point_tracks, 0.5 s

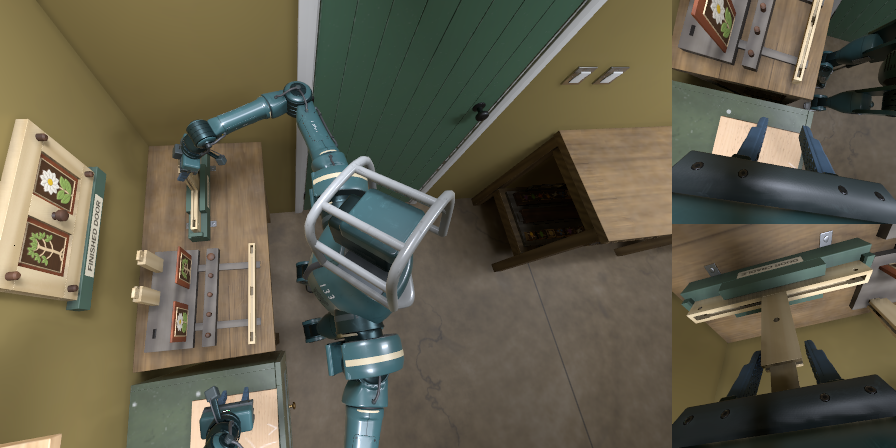R -502 -179 984, -62 34 71, 14 94 -32, 57. L -263 445 786, -16 -1 99, 98 -8 16, 44. Base. Camera 1132, 13 -34 -93
0: (191.4, 149.4, 0.899)
1: (181.0, 158.0, 0.996)
2: (180.6, 178.6, 0.971)
10: (225.1, 424.7, 0.668)
11: (246.9, 391.7, 0.792)
12: (221.3, 396.0, 0.781)
base: (0.000, 0.000, 0.000)

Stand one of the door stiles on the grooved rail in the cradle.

0: (178.7, 141.2, 0.819)
1: (169.6, 150.1, 0.919)
2: (168.4, 175.1, 0.891)
10: (225.1, 424.7, 0.668)
11: (246.9, 391.7, 0.792)
12: (221.4, 396.0, 0.781)
